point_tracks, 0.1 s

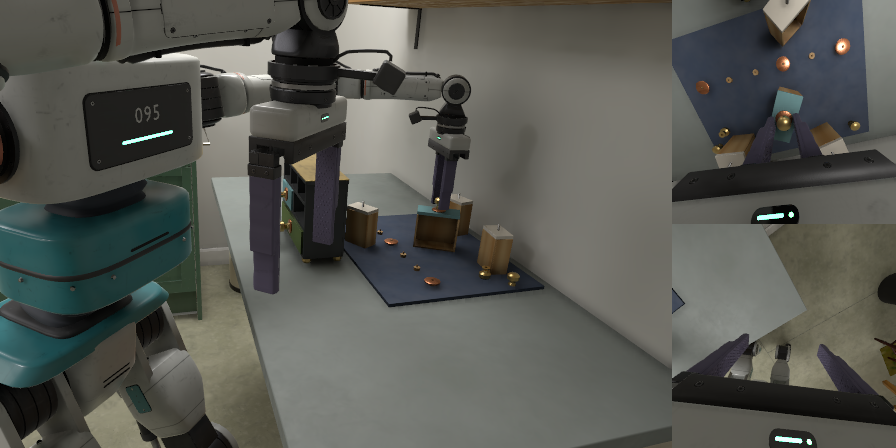R -42 33 566, -6 93 36, -38 31 -87, 128. L 247 -53 1223, -6 93 36, -20 -36 91, 34. Base. Camera 497, 6 -93 -36
0: (300.5, 145.1, 0.523)
1: (323.8, 230.9, 0.631)
2: (263.2, 280.5, 0.502)
10: (446.3, 150.8, 1.180)
11: (435.2, 197.0, 1.247)
12: (443.8, 204.3, 1.198)
base: (0.000, 0.000, 0.000)

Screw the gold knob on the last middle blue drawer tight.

0: (300.7, 145.7, 0.523)
1: (323.9, 231.3, 0.631)
2: (263.2, 281.0, 0.502)
10: (446.2, 150.8, 1.180)
11: (430.7, 197.5, 1.241)
12: (448.4, 203.8, 1.204)
